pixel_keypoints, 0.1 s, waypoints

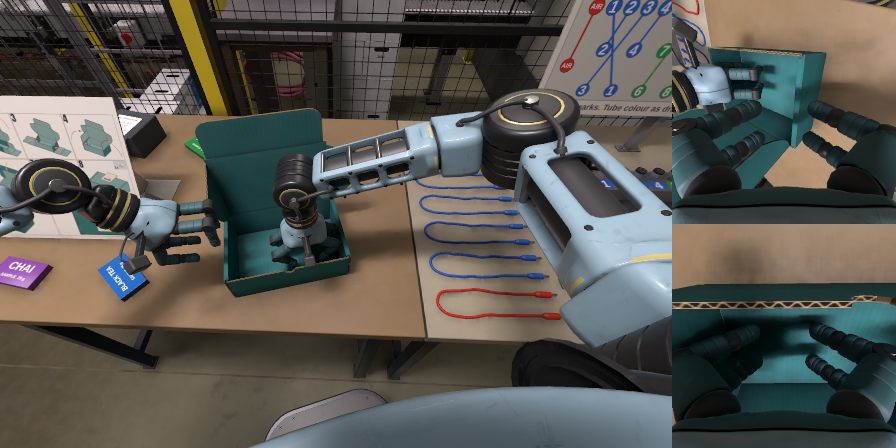R -62 65 621, 0 58 81, -97 18 -13, 45, tips 19 -30 115, 19 31 115, -19 31 115, -19 -31 115. L -224 34 519, 58 36 73, -78 50 37, 40, tips 19 29 114, 19 -28 114, -19 -28 113, -19 28 113. Base. Camera 567, 0 -58 -81

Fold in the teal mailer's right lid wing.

R474453403488510417468517420t500512494i500487494m500487494r500513494 L333482477373543486404522507t500501500i500498501m500498501r500502501 B500499500
